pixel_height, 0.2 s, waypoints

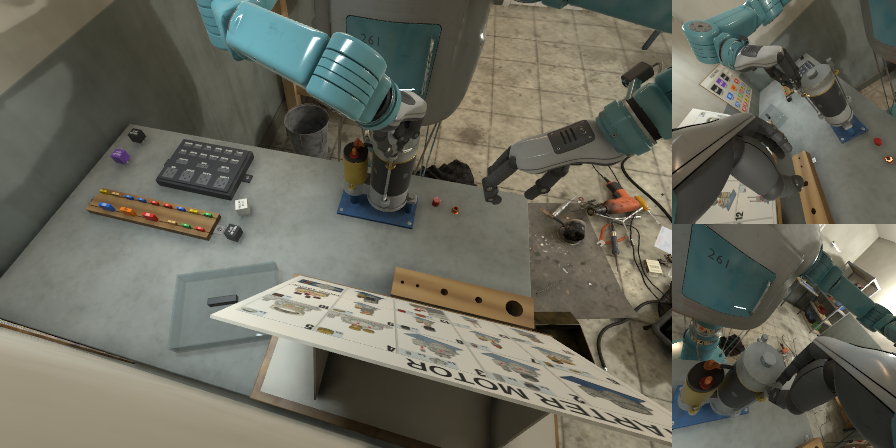R 84 411 400, 2 100 5, 82 -5 57, 1, tips 16 35 124, 16 59 125, 7 44 65. L 252 406 297, 0 100 0, 100 0 -2, 36, tips 15 -21 124, 24 -72 125, 6 -72 125. Base. Camera 668, -3 85 52, 100 4 0

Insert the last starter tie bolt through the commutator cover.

R393147255500500500499t499504499i501494498m500500500 L513191262500500500501t500500500i500500500m500500500 B500500500
